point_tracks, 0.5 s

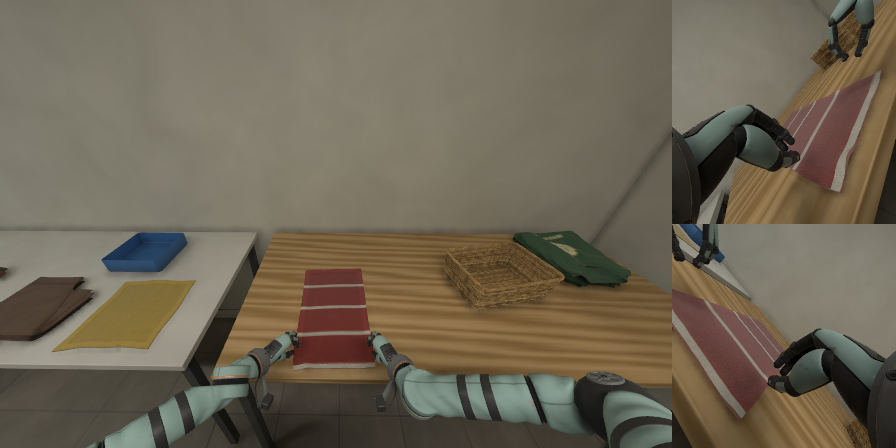R 107 364 663, -17 50 85, -30 -85 44, 10, tips 13 27 104, 18 51 105, 3 49 105. L -123 364 663, 28 53 80, -48 80 -36, 9, tips 13 -28 104, 18 -50 106, 3 -49 106. Base. Head 0 30. Camera 732, 0 -86 -52
0: (386.4, 345.7, 0.561)
1: (373.4, 353.0, 0.657)
2: (369.6, 341.7, 0.670)
3: (0.013, 0.027, 0.104)
4: (0.018, 0.051, 0.105)
5: (0.003, 0.049, 0.105)
10: (272.6, 342.6, 0.567)
11: (290.3, 352.0, 0.658)
12: (295.6, 342.2, 0.669)
13: (0.013, -0.028, 0.104)
14: (0.018, -0.050, 0.106)
15: (0.003, -0.049, 0.106)
base: (0.000, 0.000, 0.000)
head: (-0.001, 0.523)

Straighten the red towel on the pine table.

0: (372.6, 333.0, 0.614)
1: (363.2, 343.3, 0.705)
2: (360.8, 336.5, 0.716)
3: (0.013, 0.031, 0.104)
4: (0.018, 0.046, 0.105)
5: (0.003, 0.047, 0.105)
10: (290.1, 331.7, 0.617)
11: (301.9, 343.8, 0.705)
12: (305.8, 336.1, 0.716)
13: (0.012, -0.031, 0.105)
14: (0.018, -0.048, 0.106)
15: (0.003, -0.047, 0.106)
head: (-0.001, 0.525)
